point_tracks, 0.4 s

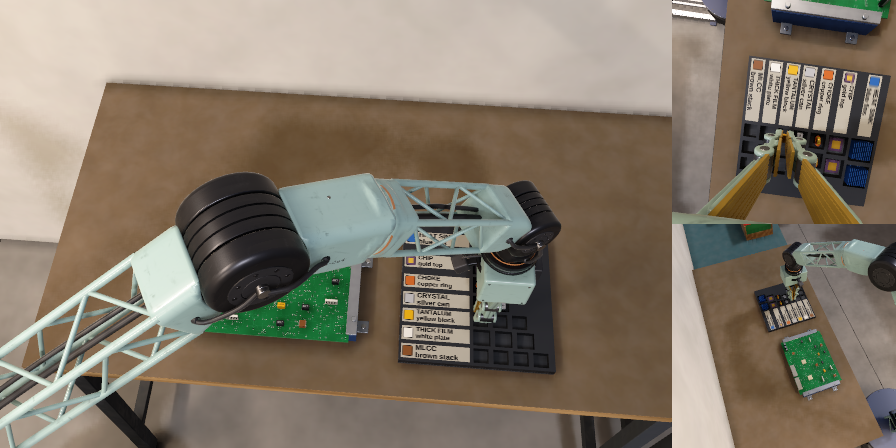R 275 160 1402, 1 50 87, 8 -87 49, 7. Base. Camera 2223, -1 -49 -87
0: (494.8, 281.6, 1.298)
1: (483.4, 316.0, 1.395)
2: (483.2, 302.7, 1.408)
base: (0.000, 0.000, 0.000)

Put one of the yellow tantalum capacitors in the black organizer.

0: (493.6, 284.6, 1.308)
1: (482.3, 316.8, 1.407)
2: (482.2, 307.0, 1.417)
